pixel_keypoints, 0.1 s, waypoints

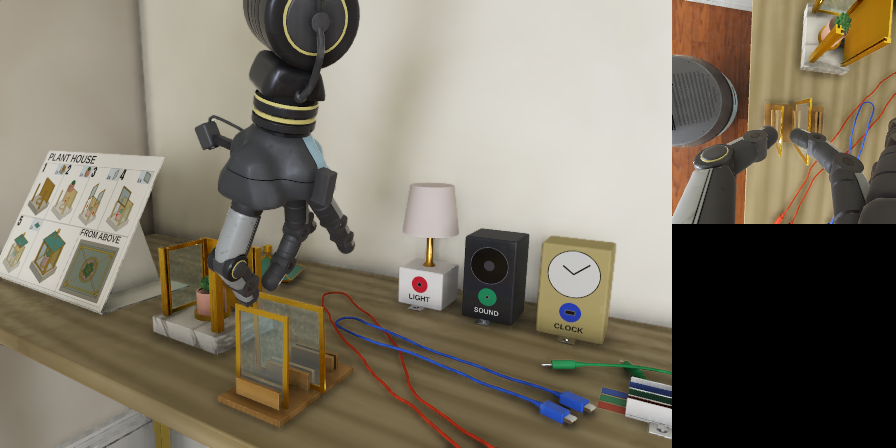R -83 61 554, -19 87 46, 55 -30 78, 14, tips 0 -20 176, 30 125 157, 0 18 178, -30 125 157. Camera 318, 0 -98 -19

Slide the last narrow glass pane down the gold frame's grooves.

R439449507415602509434587503t500500500i500500500m500500500r500500500
